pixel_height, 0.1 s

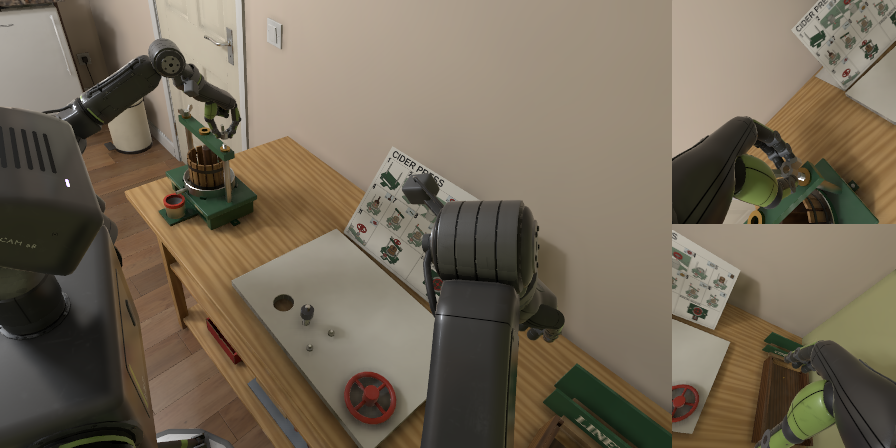R 222 393 268, 0 100 0, 90 0 43, 96, tips 15 -12 123, 21 106 124, 4 106 125, -13 107 122, -28 104 102. L -227 555 925, 0 100 1, -86 1 -51, 12, tips 15 -34 124, 24 -60 126, 6 -62 125, -10 -43 56, -22 -42 51. Base. Camera 856, 8 67 74, 99 -12 0

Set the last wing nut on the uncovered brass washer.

R481329463500500500500 L222131301500500500488t502484495i498509497m500509496r500500500l500500500 B500500500
